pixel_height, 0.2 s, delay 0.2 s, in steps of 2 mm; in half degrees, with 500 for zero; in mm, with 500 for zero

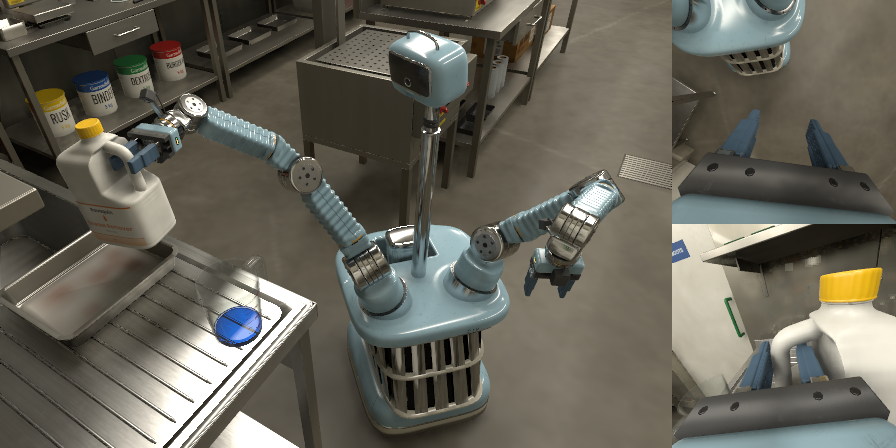R -441 513 850, -35 0 -94, -94 1 35, 34. L 450 859 803, 1 99 16, 99 1 -10, 66. Camera 1704, -2 63 78, 100 4 0

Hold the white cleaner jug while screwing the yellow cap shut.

R087185584501521503466 L544288422500500500500
